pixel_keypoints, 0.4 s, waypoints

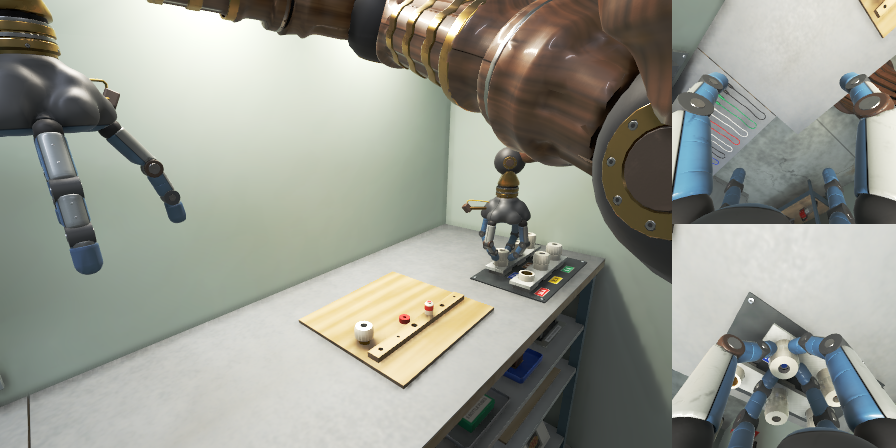R 510 90 1080, 6 95 29, 86 -19 47, 36, tips 0 -28 178, 27 -5 178, 6 28 178, -28 6 178. L -296 8 397, 5 95 29, 76 -23 61, 195, tips 0 110 179, 110 0 179, 0 -110 179, -110 0 179. Base. Camera 501, -5 -95 -30

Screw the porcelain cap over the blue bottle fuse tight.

R667485500658542509669540491t500514493i482515491m486480490r521483489 L208345500338480500121550501 B501500500
